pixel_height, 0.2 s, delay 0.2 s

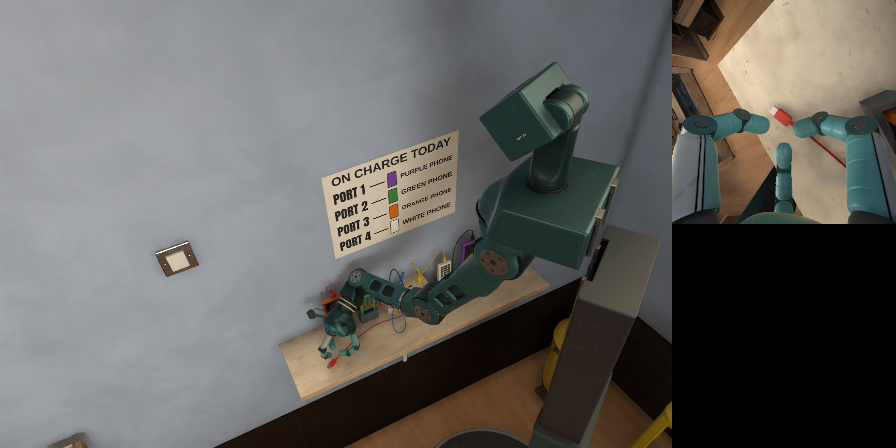R -162 1252 857, -27 91 -32, 59 42 69, 28, tips 0 -27 137, 17 10 135, -17 10 135. Base. Camera 1285, -8 65 76, 99 12 0

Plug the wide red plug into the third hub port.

R333357021500501500501t500504499i502502501m497502501
